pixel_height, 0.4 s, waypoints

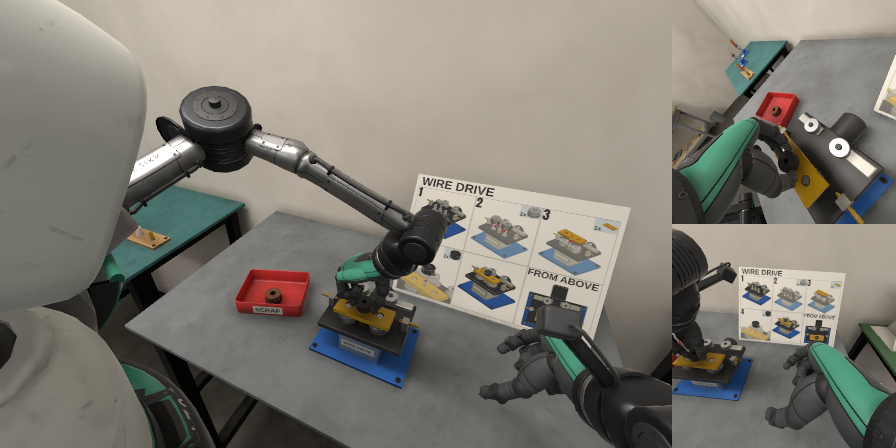R 212 388 257, -43 83 36, 62 -2 78, 43, tips 15 7 124, 15 86 126, 6 44 74, -10 41 66, -21 39 60. L 46 435 427, 0 100 -3, 75 -2 -66, 27, tips 15 -24 124, 24 -67 125, 6 -66 126, -10 -41 66, -22 -39 59. Base. Camera 569, -1 52 85, 100 2 0

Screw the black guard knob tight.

R497367182500500500499t500500500i500500500m500500500r500500500l500500500 L363300135501568498482t501484496i499507499m500508497r500500498l501500498 B500500500
